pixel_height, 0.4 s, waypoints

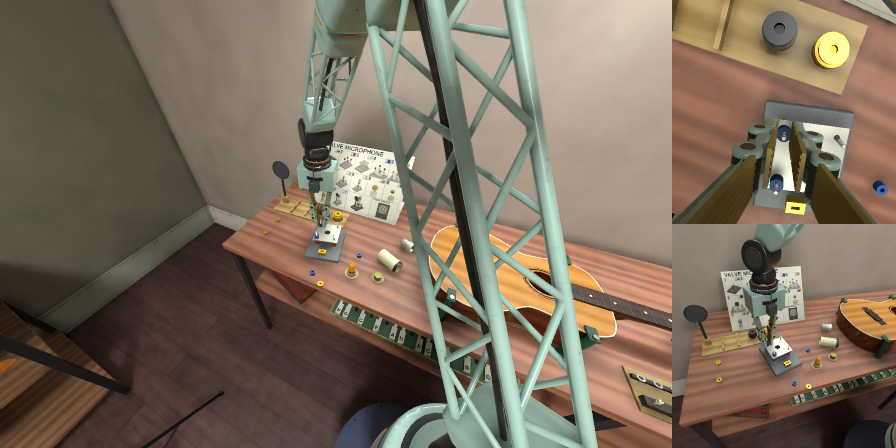R -59 576 661, 0 100 0, 98 0 -20, 15. Base. Head -5 42. Camera 653, 0 67 74, 100 0 0

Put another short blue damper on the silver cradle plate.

R320220077500500500517 B500500500
